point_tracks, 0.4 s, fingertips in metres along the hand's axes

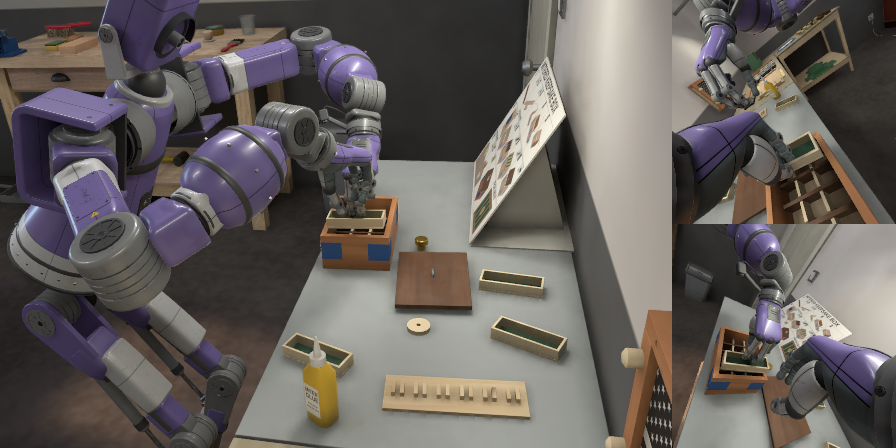R 23 -38 1075, 18 80 57, 66 -53 54, 28, tips 15 25 125, 24 68 125, 7 69 125, -10 41 66. L 42 -29 1226, 8 92 39, 12 -40 91, 0, tips 15 -39 124, 25 -52 125, 6 -54 125, -11 -43 56. Base. Camera 1507, -6 -89 -46
0: (336.3, 137.9, 1.007)
1: (339.6, 208.0, 1.062)
2: (358.0, 193.5, 1.088)
3 thumb: (0.015, 0.025, 0.125)
4 index: (0.024, 0.068, 0.125)
5 middle: (0.007, 0.069, 0.125)
6 ring: (-0.010, 0.041, 0.066)
10: (352.4, 147.8, 1.179)
11: (357.2, 206.1, 1.235)
12: (356.3, 210.1, 1.217)
13 thumb: (0.015, -0.039, 0.124)
14 index: (0.025, -0.052, 0.125)
15 middle: (0.006, -0.054, 0.125)
16 ring: (-0.011, -0.043, 0.056)
base: (0.000, 0.000, 0.000)

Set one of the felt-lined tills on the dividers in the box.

0: (336.1, 138.0, 1.007)
1: (339.5, 208.1, 1.062)
2: (357.8, 193.7, 1.088)
3 thumb: (0.015, 0.026, 0.125)
5 middle: (0.007, 0.069, 0.126)
10: (351.7, 150.3, 1.181)
11: (357.3, 208.5, 1.236)
12: (356.7, 212.4, 1.218)
13 thumb: (0.019, -0.057, 0.117)
14 index: (0.022, -0.043, 0.122)
15 middle: (0.006, -0.047, 0.121)
